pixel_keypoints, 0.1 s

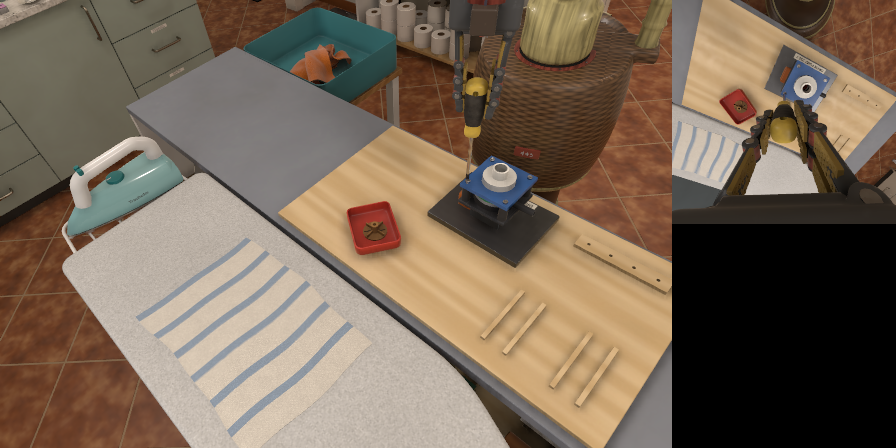R 217 -194 743, 12 66 75, 95 14 -28, 31. Camera 747, -12 -65 -75

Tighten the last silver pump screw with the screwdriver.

R645202498624318487649308510
